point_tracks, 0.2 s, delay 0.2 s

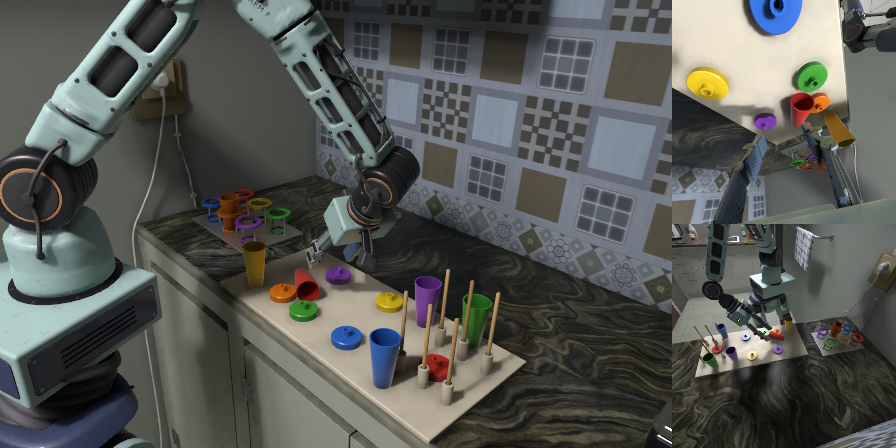R -6 58 975, -29 45 84, -90 16 -40, 63. Base. Camera 560, 2 -91 -42
0: (352.3, 225.8, 0.874)
1: (351.4, 250.5, 0.992)
2: (310.9, 258.7, 0.959)
base: (0.000, 0.000, 0.000)

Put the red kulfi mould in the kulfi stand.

0: (352.4, 229.7, 0.875)
1: (351.8, 253.7, 0.993)
2: (311.3, 262.1, 0.960)
